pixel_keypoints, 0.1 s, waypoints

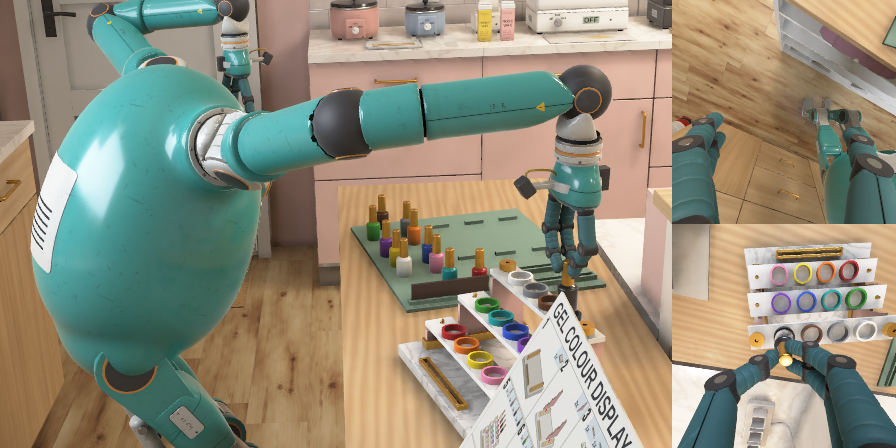R 314 52 1374, 2 92 38, -28 -36 89, 4, tips 0 -13 145, 12 9 147, -12 9 147. L -208 -237 2223, 4 94 34, 42 29 -86, 126, tips 0 75 145, 12 -74 147, -12 -74 147. Base. Camera 750, -4 -94 -34

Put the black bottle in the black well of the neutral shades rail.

R737435503734564504727555502t500509496i500490496m500495498 L400255500 B500500500
